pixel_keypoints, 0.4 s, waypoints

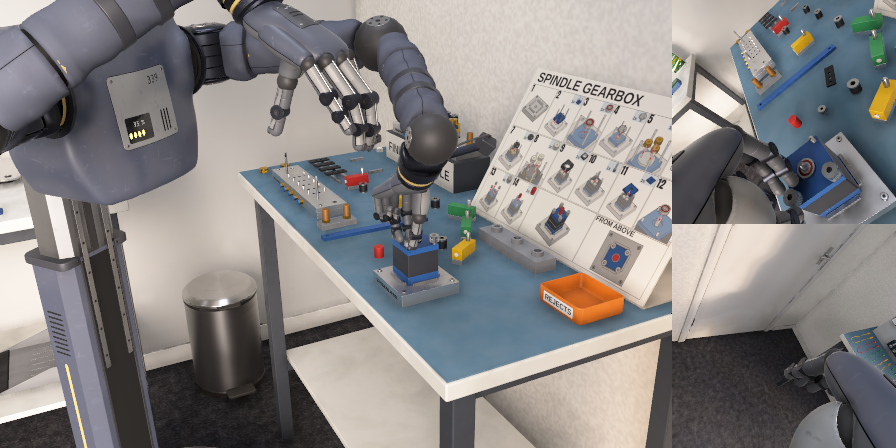R -15 -100 748, 5 92 38, 87 14 -47, 96, tips 15 -12 123, 21 106 124, 4 106 125, -13 107 122, -28 104 102. L 120 22 1152, 4 92 38, 35 34 -87, 17, tips 15 -31 125, 23 -63 126, 6 -63 125, -10 -41 66, -21 -39 59. Base. Camera 575, -5 -92 -38

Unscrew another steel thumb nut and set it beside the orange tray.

R478185500 L571414500575522504569514496t500494500i500506500m500504500l500500500 B500500500
